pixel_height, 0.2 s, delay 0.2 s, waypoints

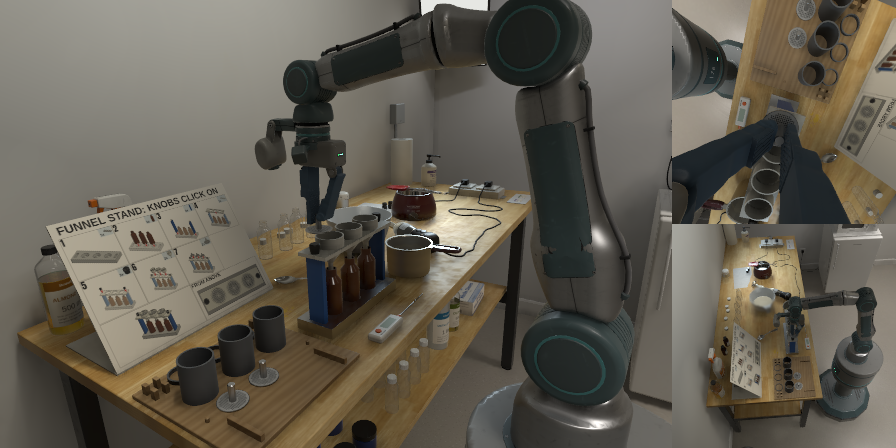R -48 234 822, -2 100 0, -83 -2 56, 10. Base. Camera 484, -1 29 96, 100 4 0

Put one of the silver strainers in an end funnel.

R341203250501500497490 B500501500
